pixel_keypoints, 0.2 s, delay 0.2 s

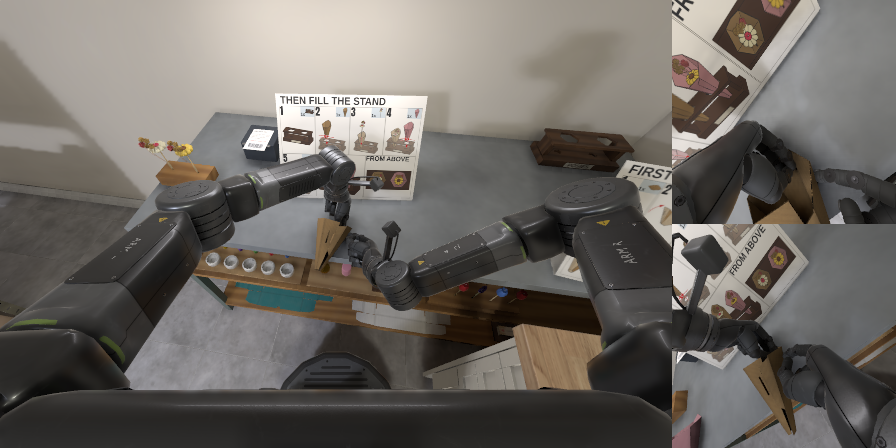R 8 56 654, -85 -12 52, 53 -19 82, 0, tips 32 78 95, 28 109 121, 5 40 64, -10 37 59, -22 38 54. L 7 12 745, -15 91 38, -24 34 -91, 0, tips 14 -38 120, 23 -43 122, 5 -42 120, -10 -43 56, -22 -42 51. Base. Head 0 54. Camera 620, 0 -59 -81

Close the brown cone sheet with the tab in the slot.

R541543491497531496501528496t499499499i501500500m500500500r500500500l500500500 L508449505501509498502505509t500508502i503490505m499489506r500501502l501501502 B500500500
